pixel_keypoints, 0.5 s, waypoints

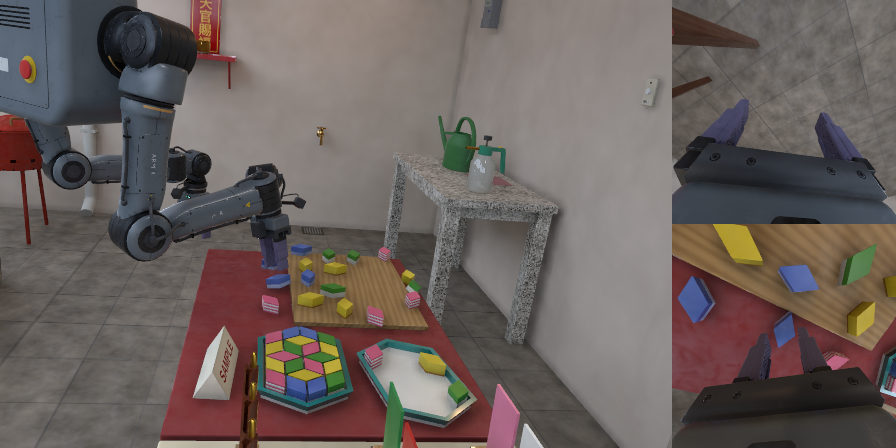R -146 95 1380, 12 96 26, 69 11 -72, 40. L -433 18 1729, -11 95 30, -82 -25 51, 94. Base. Camera 1340, 11 -95 -30

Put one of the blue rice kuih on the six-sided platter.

R433504504433571504448576505 L359451500 B500500500
